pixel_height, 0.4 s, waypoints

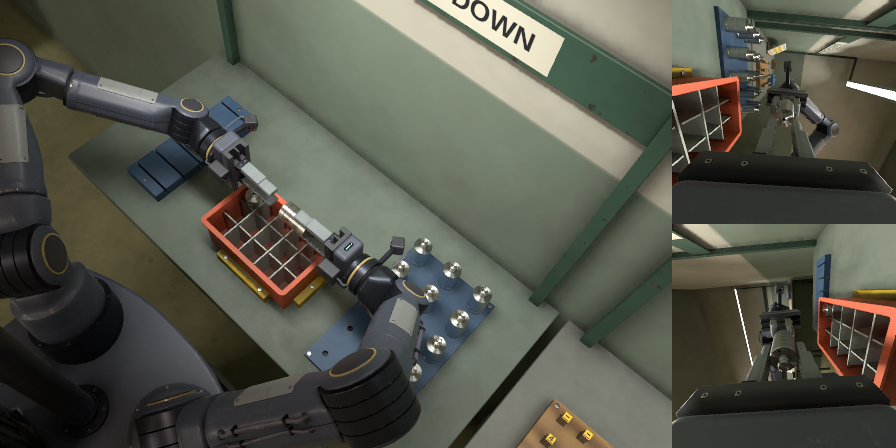R -32 941 525, -73 3 69, 3 100 -2, 35. L -94 940 588, 72 4 -69, 3 -100 -2, 21. Base. Camera 1138, 2 87 49, 100 -3 0

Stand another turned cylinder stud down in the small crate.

R301222199503500503491 L269193200497500497500 B500500500
